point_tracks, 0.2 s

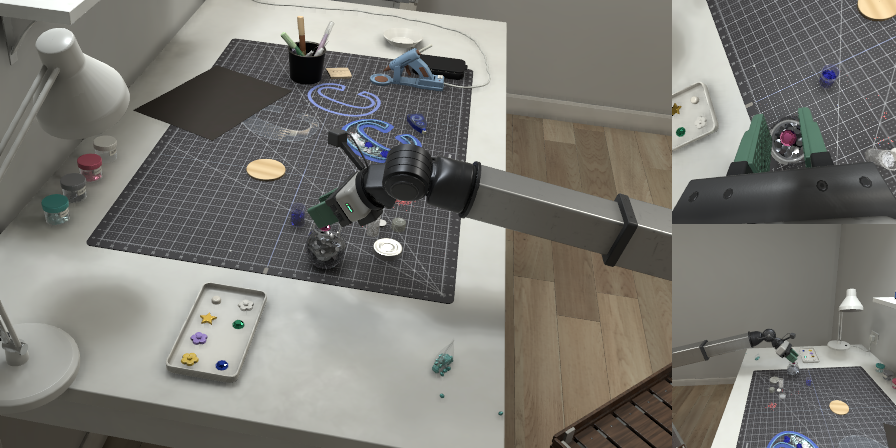R -19 -23 1381, -71 31 63, 44 -50 74, 31. Camera 896, 6 -81 -58
0: (376.3, 185.5, 1.305)
1: (316.8, 216.8, 1.362)
2: (330.5, 202.1, 1.400)

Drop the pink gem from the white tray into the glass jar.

0: (376.4, 185.5, 1.305)
1: (315.7, 218.0, 1.359)
2: (331.6, 201.0, 1.403)
